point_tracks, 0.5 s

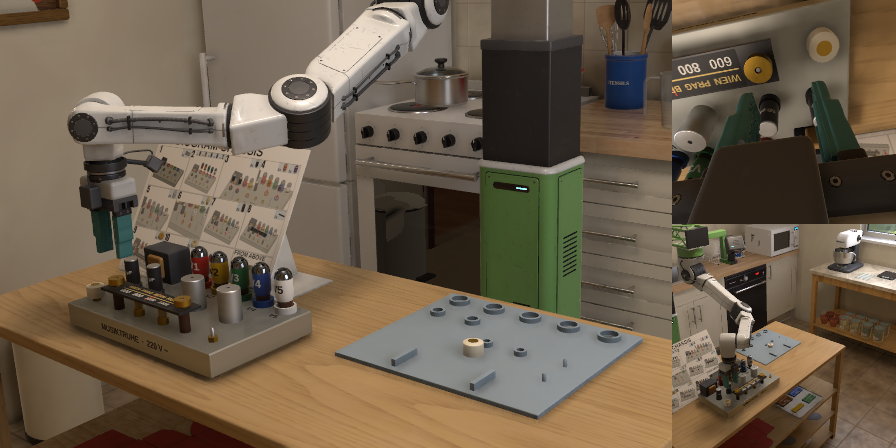R -376 40 1623, 4 96 27, -74 -15 66, 47. Base. Camera 608, -5 -96 -27
0: (105.9, 177.4, 1.591)
1: (125.1, 249.7, 1.601)
2: (102.2, 243.0, 1.645)
base: (0.000, 0.000, 0.000)

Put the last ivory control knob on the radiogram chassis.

0: (182.1, 166.9, 1.537)
1: (201.9, 241.6, 1.548)
2: (176.0, 235.0, 1.592)
